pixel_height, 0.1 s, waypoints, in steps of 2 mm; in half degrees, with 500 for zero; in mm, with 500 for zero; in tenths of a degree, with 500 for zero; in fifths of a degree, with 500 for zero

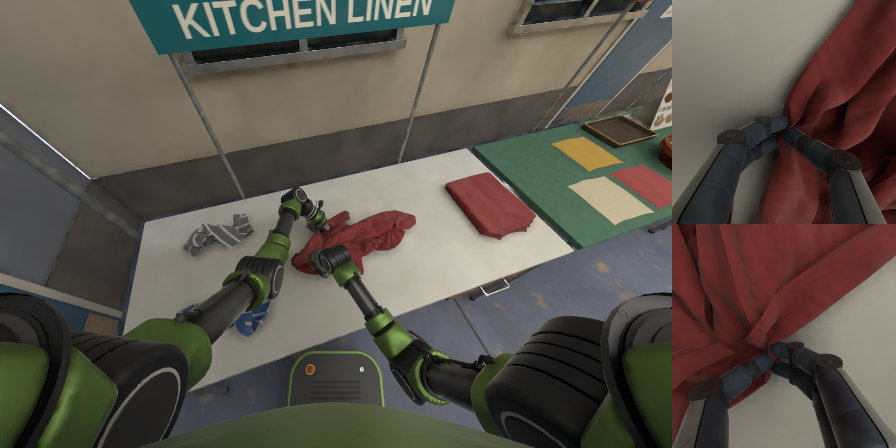R -51 847 355, 0 100 0, 72 0 -69, 0, tips 0 -19 142, 12 -6 142, -12 -8 142. L -74 847 559, 6 98 16, 94 0 -34, 0, tips 0 6 142, 12 -4 146, -12 -10 142. Base. Head 0 55. Camera 1643, 0 82 57, 100 0 0

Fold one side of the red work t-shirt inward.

R322271402499500500500t500523489i500485490m500483489 L318228403500500500500t500474483i500526485m500511495 B500500500 E500499
